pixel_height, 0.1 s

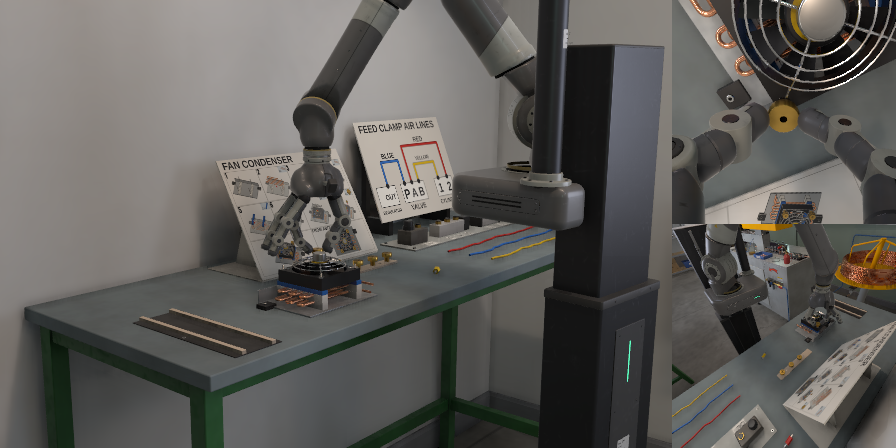R -40 360 1699, 0 100 0, -95 0 -31, 21, tips 0 -23 176, 30 104 172, 0 21 178, -30 105 172. Base. Camera 466, 0 18 98, 100 0 0

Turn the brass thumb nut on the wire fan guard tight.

R316242106500551500486t500503498i500500500m500493497r500500500 B500500500
